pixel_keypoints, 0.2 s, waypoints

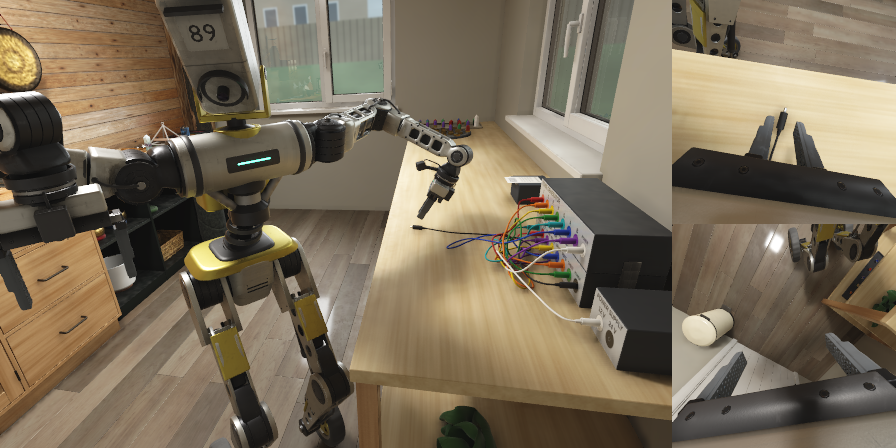R -340 77 512, 6 92 38, 83 -26 49, 110. L 269 -35 1205, -41 77 48, 31 -38 87, 28. Base. Camera 507, -6 -92 -38

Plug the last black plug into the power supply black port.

R214458500 L603448506583489508581497509 B500500500
